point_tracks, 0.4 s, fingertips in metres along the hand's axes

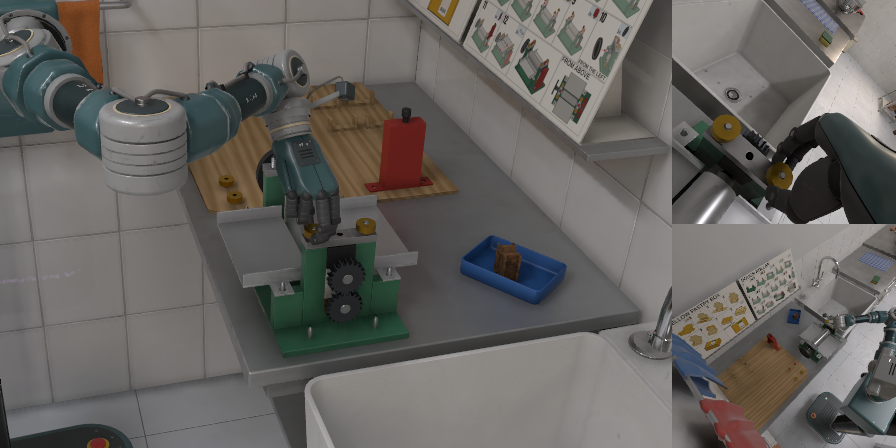R -31 8 1381, -5 85 52, 47 48 -74, 20, tips 16 28 124, 24 62 125, 6 63 125, -10 43 56, -22 42 51. Base. Camera 1739, 6 -86 -51
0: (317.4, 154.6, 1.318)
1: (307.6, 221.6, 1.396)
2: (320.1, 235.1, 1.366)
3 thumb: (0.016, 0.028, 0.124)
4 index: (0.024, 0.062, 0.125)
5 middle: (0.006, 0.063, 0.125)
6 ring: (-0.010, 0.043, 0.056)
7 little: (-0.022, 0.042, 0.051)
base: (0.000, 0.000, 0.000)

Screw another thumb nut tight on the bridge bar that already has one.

0: (317.0, 154.7, 1.319)
1: (314.6, 224.3, 1.391)
2: (311.6, 233.1, 1.369)
3 thumb: (0.019, 0.054, 0.115)
4 index: (0.022, 0.051, 0.121)
5 middle: (0.006, 0.050, 0.119)
6 ring: (-0.010, 0.044, 0.055)
7 little: (-0.022, 0.041, 0.051)
